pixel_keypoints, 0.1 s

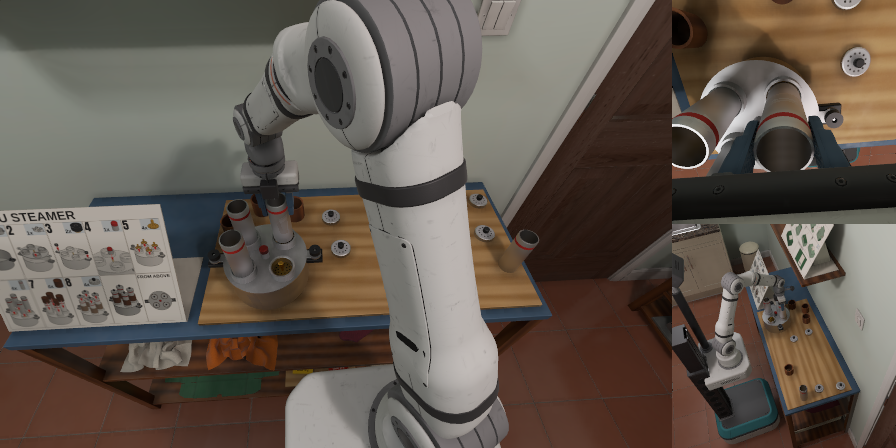R -132 -34 717, 1 64 77, 100 -5 3, 47. Base. Camera 753, 0 -64 -77

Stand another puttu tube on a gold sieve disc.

R433421513431481511453480511 B500500500
